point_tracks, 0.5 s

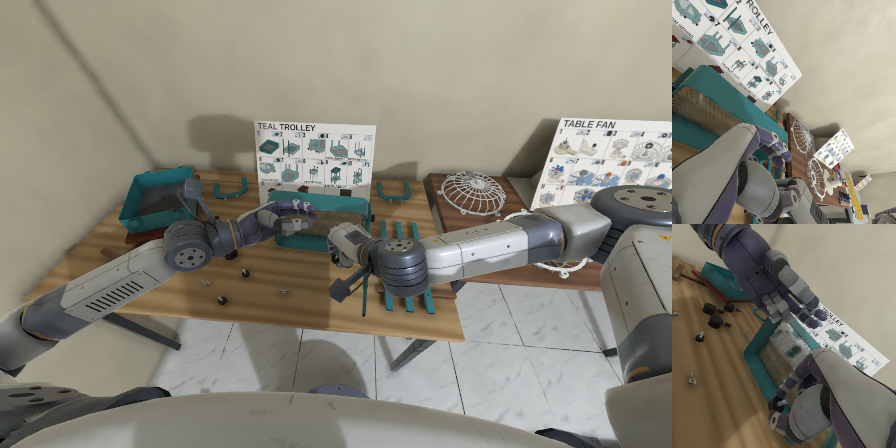R -3 75 542, -21 45 87, -50 -81 30, 11, tips 15 24 124, 16 54 126, 6 45 63, -10 42 56, -22 42 51. L -60 -14 471, 100 6 -6, -8 48 -87, 34, tips 15 -22 124, 23 -72 125, 6 -71 125, -10 -40 66, -22 -39 60. Base. Head 5 49. Camera 619, 0 -65 -76
0: (346.6, 233.6, 0.438)
1: (337.0, 259.5, 0.537)
2: (330.6, 248.7, 0.547)
3: (0.015, 0.024, 0.124)
4: (0.016, 0.054, 0.126)
5: (0.006, 0.045, 0.063)
6: (-0.010, 0.042, 0.056)
7: (-0.022, 0.042, 0.051)
10: (251.0, 213.1, 0.478)
11: (304.1, 222.5, 0.448)
12: (308.9, 210.7, 0.495)
13: (0.015, -0.022, 0.124)
14: (0.023, -0.072, 0.125)
15: (0.006, -0.071, 0.125)
16: (-0.010, -0.040, 0.066)
17: (-0.022, -0.039, 0.060)
base: (0.000, 0.000, 0.000)
head: (0.082, 0.859)

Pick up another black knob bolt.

0: (362.9, 226.2, 0.429)
1: (343.9, 243.2, 0.537)
2: (338.3, 237.0, 0.537)
3: (0.016, 0.034, 0.122)
4: (0.018, 0.044, 0.123)
7: (-0.021, 0.041, 0.051)
10: (251.0, 213.1, 0.478)
11: (304.1, 222.5, 0.447)
12: (308.9, 210.7, 0.495)
14: (0.024, -0.072, 0.125)
17: (-0.021, -0.039, 0.059)
head: (0.083, 0.859)
